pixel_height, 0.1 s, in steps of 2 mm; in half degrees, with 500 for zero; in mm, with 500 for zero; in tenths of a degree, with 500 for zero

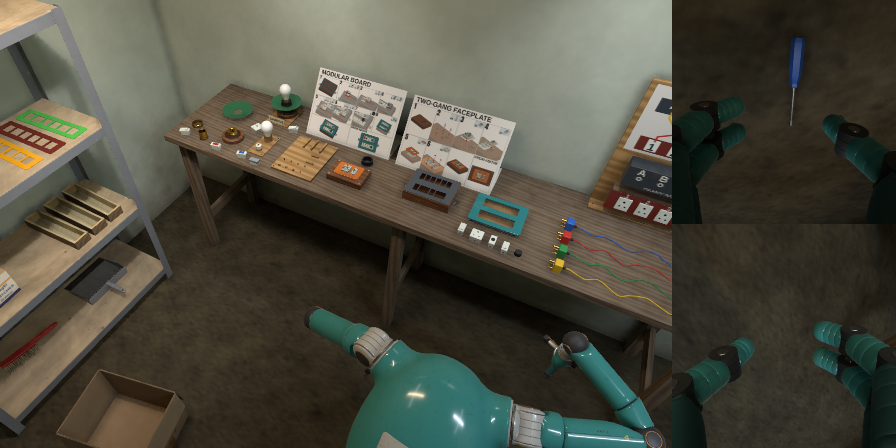R 752 1541 758, 11 98 16, 77 -19 61, 46, tips 0 -32 146, 12 31 146, -12 30 146. L 193 1928 922, 10 99 4, -55 2 83, 60, tips 0 39 145, 12 -38 146, -12 -38 147. Base. Camera 2171, 0 73 68, 100 0 0

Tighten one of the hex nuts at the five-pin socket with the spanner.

R552368306500500500501t500500500i500501500m500501500 L381373112500500500501t500500500i500500500m500499500 B500500500
